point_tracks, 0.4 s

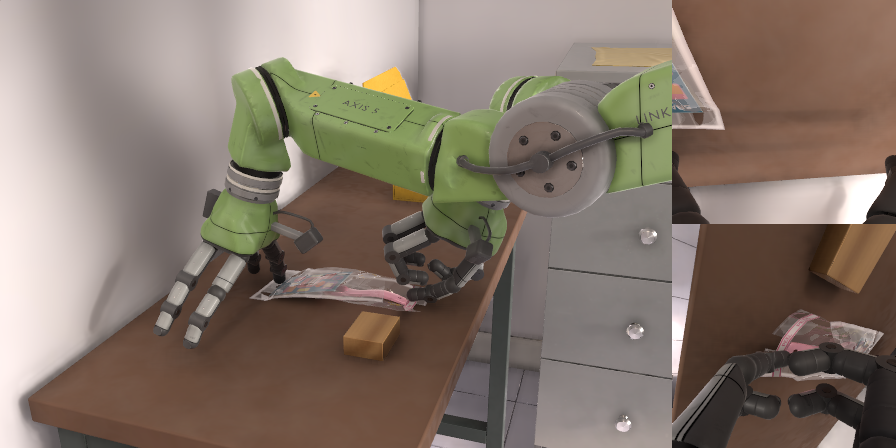R 94 80 858, -44 76 48, -90 -37 -23, 0, tips 0 0 146, 18 11 108, -18 11 109, -18 -11 108. L -130 100 839, -25 90 36, -37 26 -89, 126, tips 18 101 127, 18 -102 128, -18 -101 129, -18 100 130. Base. Camera 1175, -3 -94 -35
0: (467.3, 213.2, 0.800)
1: (421.4, 293.5, 0.860)
2: (406.7, 287.6, 0.855)
3: (0.000, 0.000, 0.146)
4: (0.018, 0.011, 0.108)
5: (-0.018, 0.011, 0.109)
6: (-0.018, -0.011, 0.108)
10: (244.4, 215.8, 0.795)
11: (188.4, 333.5, 0.774)
12: (252.9, 287.7, 0.904)
13: (0.018, 0.101, 0.127)
14: (0.018, -0.102, 0.128)
15: (-0.018, -0.101, 0.129)
16: (-0.018, 0.100, 0.130)
base: (0.000, 0.000, 0.000)

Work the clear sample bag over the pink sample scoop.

0: (467.6, 213.1, 0.800)
1: (421.6, 293.4, 0.860)
2: (406.9, 287.5, 0.855)
4: (0.018, 0.012, 0.109)
5: (-0.018, 0.012, 0.108)
6: (-0.018, -0.012, 0.108)
10: (244.2, 197.5, 0.776)
11: (186.3, 317.5, 0.755)
12: (252.6, 273.2, 0.885)
13: (0.018, 0.102, 0.126)
15: (-0.018, -0.102, 0.128)
16: (-0.018, 0.102, 0.128)
